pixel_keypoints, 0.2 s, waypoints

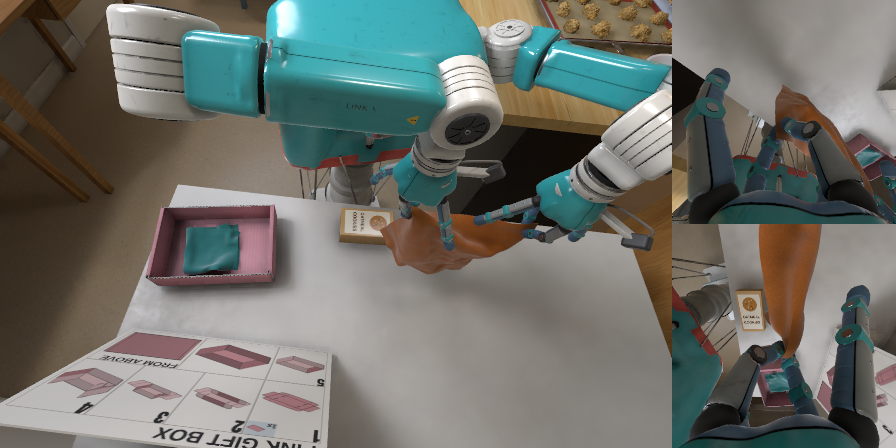R 116 -23 517, -5 46 89, -74 58 -34, 0, tips 0 -5 124, 83 0 119, 0 3 127, -75 0 122. L 311 9 521, -10 46 88, -13 87 -47, 0, tips 0 5 124, 75 0 122, 0 -7 124, -83 0 119. Base. Camera 1488, 5 -46 -88

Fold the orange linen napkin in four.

R592408508575471508565483505t500517490i502500499m500473483r500500500 L745439490692512492690495492t500484491i500500500m500523485r498500499 B500500500
